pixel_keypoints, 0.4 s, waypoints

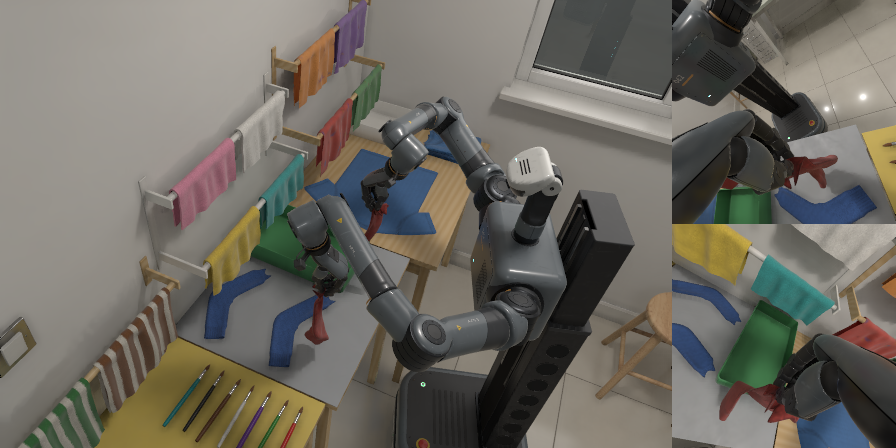R 112 -48 1558, 8 80 60, -78 -33 54, 0, tips 16 44 121, 24 56 125, 6 56 124, -13 51 121. L -34 156 1357, -35 63 69, -94 -26 -24, 0, tips 19 -47 120, 25 -62 126, 6 -55 124, -13 -51 121. Base. Camera 1346, 7 -73 -68

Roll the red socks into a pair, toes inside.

R537418500t504525487i498482492m500491496r500500500 L502553503480589506488594504t502478488i498522491m500507496r500500500 B500500500
